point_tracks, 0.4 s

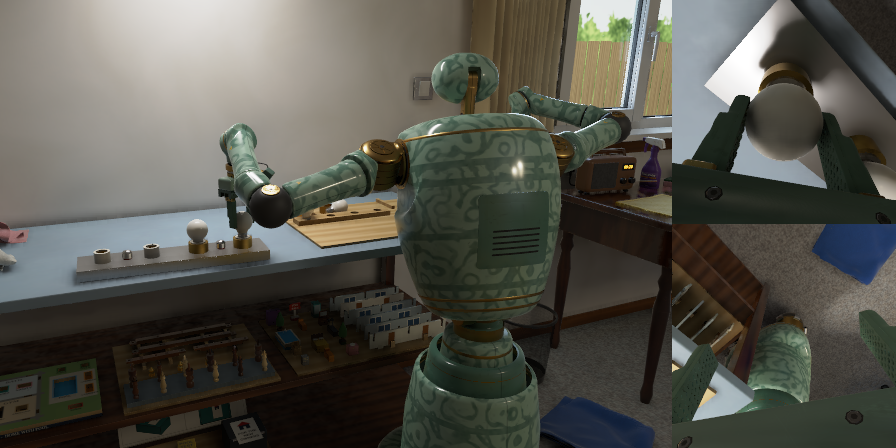R 594 -193 1927, -2 96 28, 100 3 -5, 110. L -246 -8 1527, 0 96 29, -60 23 -77, 52. Base. Camera 522, 1 -96 -28
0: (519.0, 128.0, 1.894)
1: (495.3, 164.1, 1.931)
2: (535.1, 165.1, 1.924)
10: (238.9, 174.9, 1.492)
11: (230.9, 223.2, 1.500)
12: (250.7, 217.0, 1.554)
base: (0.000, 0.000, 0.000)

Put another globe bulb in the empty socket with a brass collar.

0: (518.8, 127.9, 1.894)
1: (495.1, 163.9, 1.931)
2: (535.0, 165.0, 1.924)
10: (239.1, 175.5, 1.494)
11: (229.4, 220.5, 1.528)
12: (253.0, 220.4, 1.529)
